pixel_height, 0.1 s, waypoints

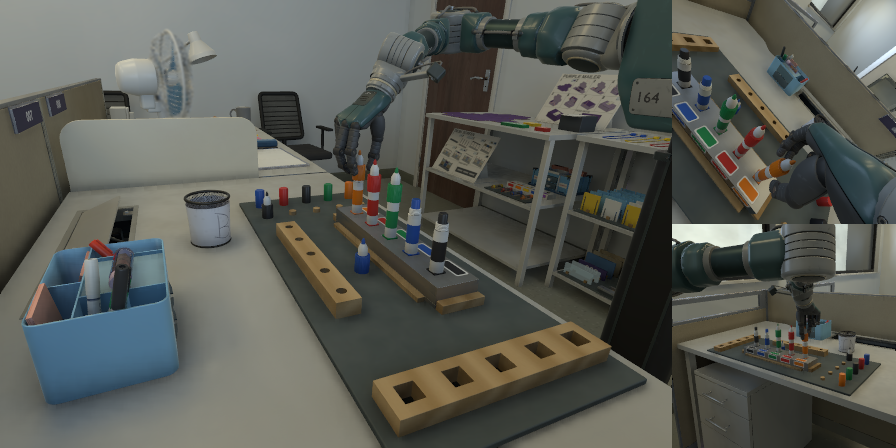R 52 169 739, 0 100 0, -76 0 -65, 34, tips 15 22 124, 24 71 125, 6 71 125, -10 40 66, -21 39 59. Base. Camera 304, 1 36 93, 100 -3 0

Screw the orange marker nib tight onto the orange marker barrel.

R360165135499502500501t500500500i500500500m500500500r500500499l500500500 B500500500
